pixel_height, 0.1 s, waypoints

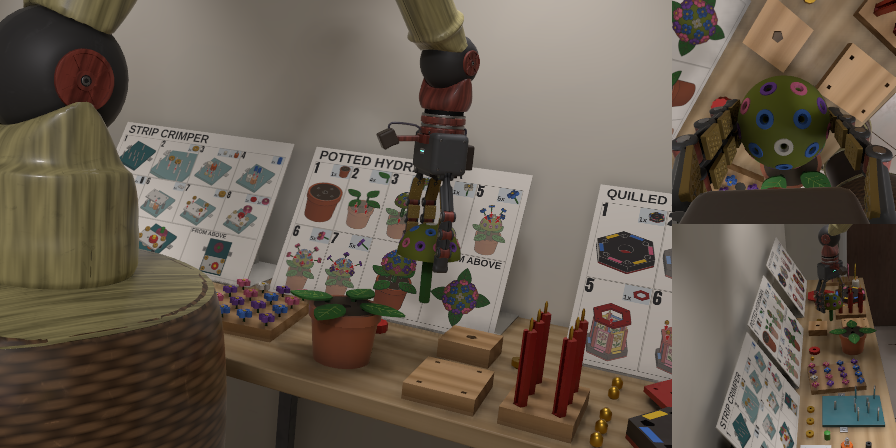R 159 251 1108, 0 100 0, 21 0 -98, 90. Base. Camera 412, 2 19 98, 100 -8 0

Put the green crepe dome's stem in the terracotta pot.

R384243173501503501499 B500500500
